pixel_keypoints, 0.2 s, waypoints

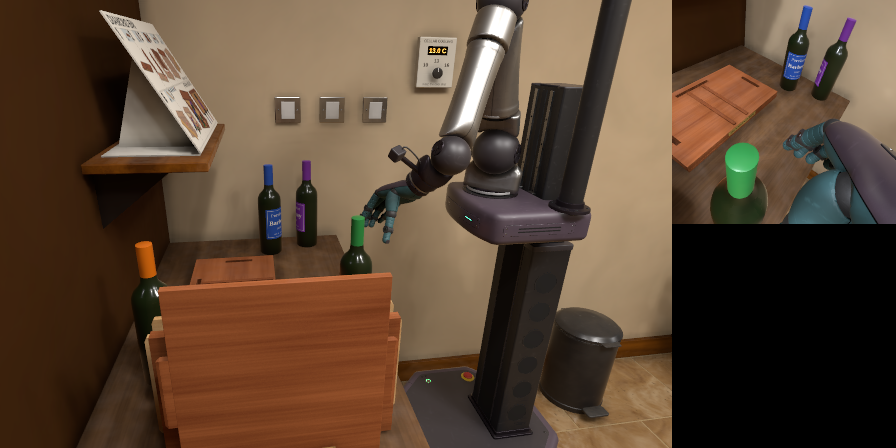R 86 11 976, -39 91 17, -41 -34 85, 96, tips 15 -9 124, 21 102 125, 4 103 125, -13 102 122, -27 98 106. Base. Camera 631, 2 -93 -37

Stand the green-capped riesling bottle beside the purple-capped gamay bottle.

R551461508542549508517520507t500499500i500500500m500500500r500500500l499503498 B500500500
